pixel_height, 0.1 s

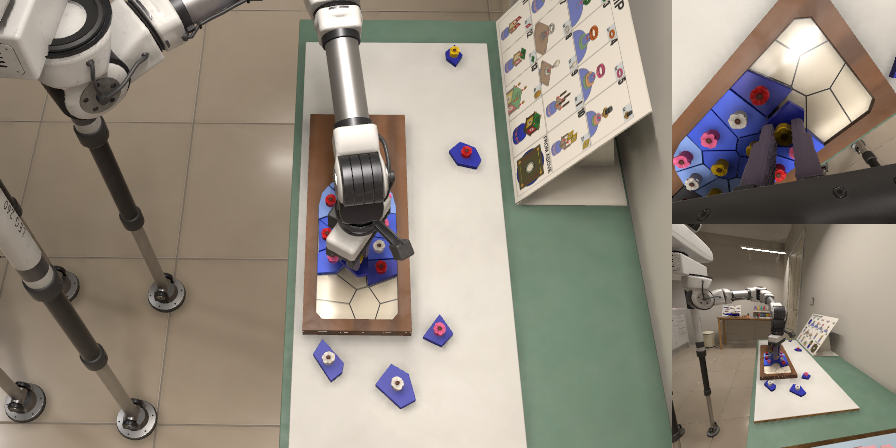R 28 1171 625, 0 100 1, -52 1 -85, 16. Base. Camera 1246, 0 86 50, 100 0 0

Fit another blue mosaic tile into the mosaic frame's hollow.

R355262066499495500484 B500500500
